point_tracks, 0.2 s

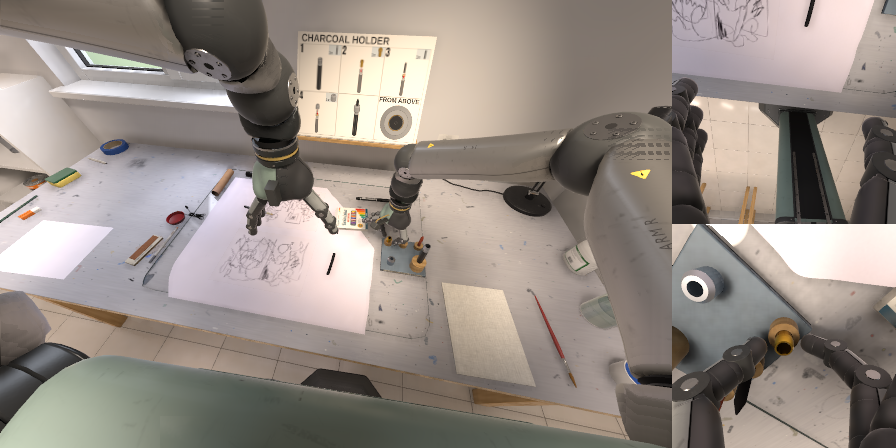R 179 44 747, 0 64 77, -62 -60 50, 27, tips 0 -23 145, 23 101 130, 0 22 146, -23 101 130. L -80 -1 427, 0 64 77, 99 10 -8, 126, tips 0 76 145, 23 -74 147, 0 -74 147, -23 -74 147. Base. Camera 650, 0 -64 -77
0: (396.2, 211.7, 0.655)
1: (394.0, 240.7, 0.735)
2: (383.6, 231.7, 0.759)
3: (0.000, -0.023, 0.145)
4: (0.023, 0.101, 0.130)
5: (0.000, 0.022, 0.146)
6: (-0.023, 0.101, 0.130)
10: (281.1, 170.7, 0.334)
11: (330.7, 226.2, 0.421)
12: (255.9, 218.6, 0.433)
13: (0.000, 0.076, 0.145)
14: (0.023, -0.074, 0.147)
15: (0.000, -0.074, 0.147)
16: (-0.023, -0.074, 0.147)
base: (0.000, 0.000, 0.000)

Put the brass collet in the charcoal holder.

0: (396.0, 212.4, 0.657)
1: (393.3, 240.7, 0.739)
2: (384.0, 232.7, 0.760)
3: (0.000, -0.022, 0.145)
4: (0.023, 0.102, 0.129)
5: (0.000, 0.021, 0.146)
6: (-0.023, 0.102, 0.129)
10: (281.2, 170.9, 0.334)
11: (330.8, 226.3, 0.421)
12: (255.9, 218.6, 0.433)
